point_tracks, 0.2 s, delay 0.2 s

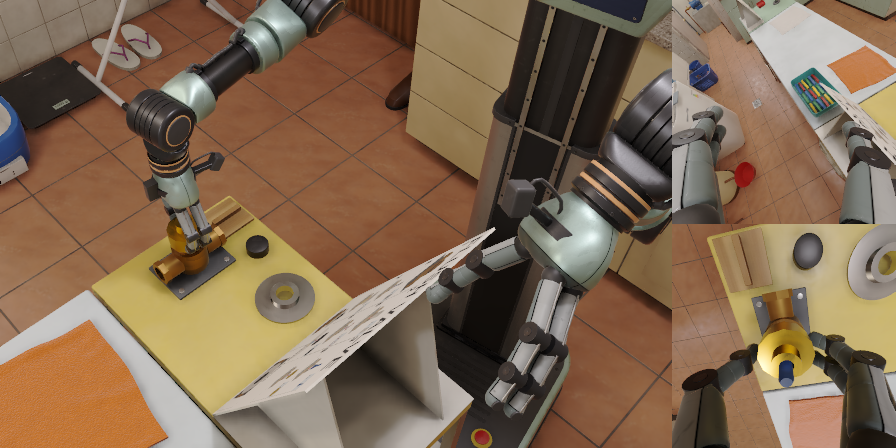R -245 8 1219, -1 65 76, 60 61 -52, 50, tips 0 -33 145, 12 34 147, -12 34 146. L 117 97 641, -64 74 23, -25 -48 84, 126, tips 0 75 145, 12 -74 147, -12 -74 147. Base. Camera 1036, 1 -64 -77
0: (172.5, 176.7, 1.127)
1: (173.5, 215.1, 1.237)
2: (194.8, 241.7, 1.201)
3: (0.000, -0.033, 0.145)
4: (0.012, 0.034, 0.147)
5: (-0.012, 0.034, 0.146)
10: (571.3, 234.0, 0.613)
11: (440.1, 289.6, 0.702)
12: (509.8, 394.8, 0.580)
13: (0.000, 0.075, 0.145)
14: (0.012, -0.074, 0.147)
15: (-0.012, -0.074, 0.147)
base: (0.000, 0.000, 0.000)

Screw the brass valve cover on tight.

0: (172.6, 177.0, 1.127)
1: (190.8, 215.9, 1.236)
2: (177.9, 241.0, 1.202)
3: (0.000, -0.018, 0.141)
4: (0.012, 0.021, 0.144)
5: (-0.012, 0.020, 0.143)
10: (571.0, 234.2, 0.613)
11: (439.9, 289.8, 0.702)
12: (509.5, 395.0, 0.580)
